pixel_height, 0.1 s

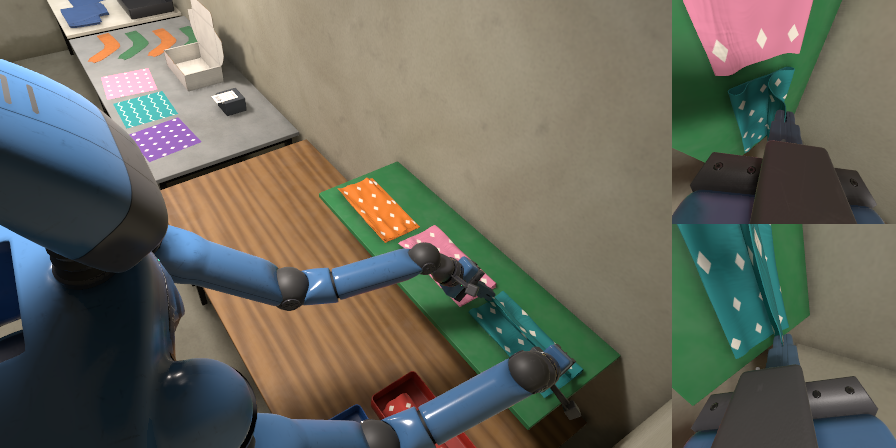R 520 965 508, 65 65 40, 55 -76 34, 2. L 401 965 705, 81 59 0, 55 -76 34, 2. Base. Camera 1348, 1 72 70, 100 -2 0

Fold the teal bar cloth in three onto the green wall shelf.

R554371369497500505498 L482298368497500505499 B500500500
